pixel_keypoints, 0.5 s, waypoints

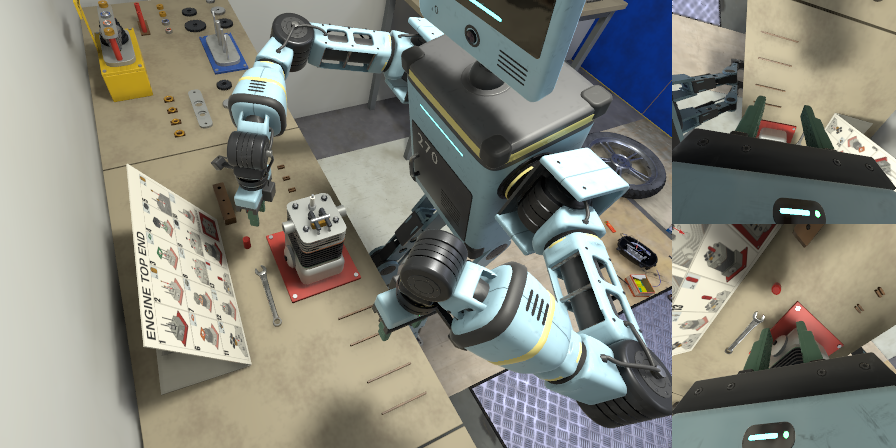R -188 -23 956, -7 59 81, 20 -78 59, 35. L 109 175 681, -8 59 81, -91 29 -30, 50. Base. Camera 920, 8 -59 -81

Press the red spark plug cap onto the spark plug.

R407470575409526568414500566 L579605500 B500500500
